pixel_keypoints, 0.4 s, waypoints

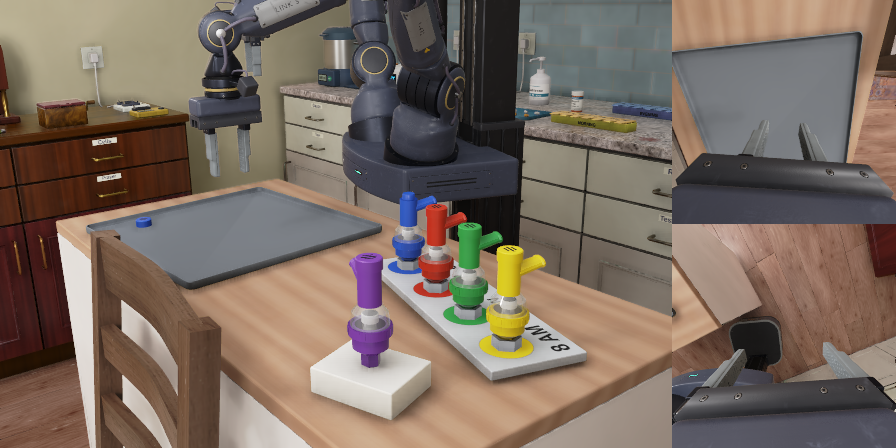R -211 -398 1890, 3 95 30, -25 -29 93, 110. L -181 -97 1256, 3 95 30, -87 18 -46, 43. Base. Camera 421, -3 -95 -30

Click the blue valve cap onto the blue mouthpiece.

R414196500 L346325545334426554369425533 B500500500
